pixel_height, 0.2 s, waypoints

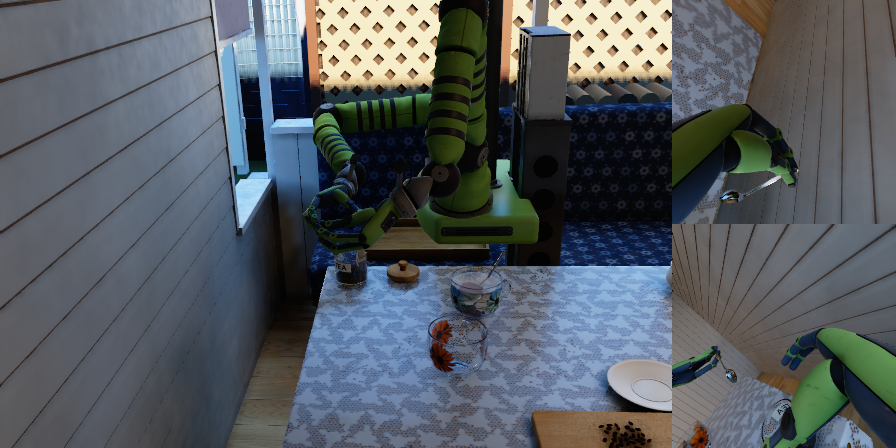R -15 597 1499, 29 28 -91, -94 -6 -32, 110, tips 15 -22 143, 23 103 144, 6 104 144. L -51 490 1213, -92 13 38, 22 -63 74, 0, tips 14 -36 146, 23 -48 144, 6 -50 144. Camera 724, -2 37 93, 100 5 0

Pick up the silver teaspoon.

R342235087502495503501t500499500i500500500m500500500 L325231223514483491500t503482498i497511495m500507497
